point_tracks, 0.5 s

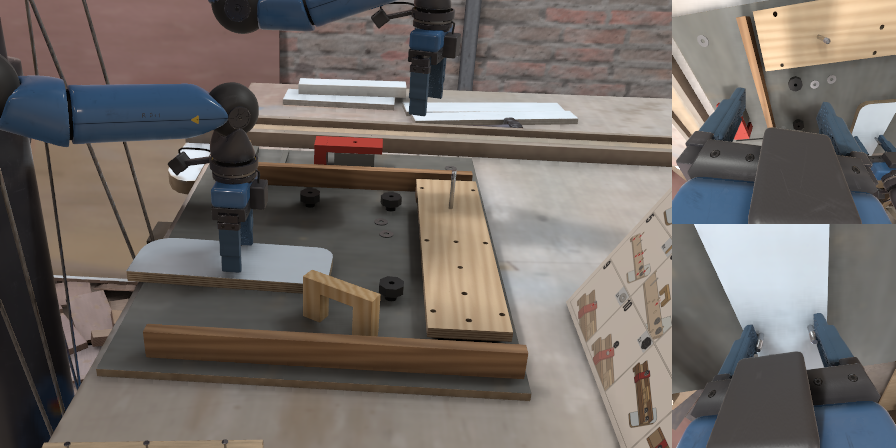R -150 40 1149, -2 89 46, -10 45 -89, 73. L 155 -213 1289, -2 89 46, -37 42 -83, 94. Base. Camera 1411, 2 -89 -46
0: (233.7, 176.9, 1.094)
1: (243.2, 234.8, 1.190)
2: (229.9, 264.5, 1.108)
10: (431.1, 27.3, 1.234)
11: (416.2, 107.8, 1.241)
12: (434.2, 89.0, 1.336)
base: (0.000, 0.000, 0.000)

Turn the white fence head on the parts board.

0: (231.7, 164.2, 1.088)
1: (237.1, 224.8, 1.179)
2: (232.7, 250.9, 1.105)
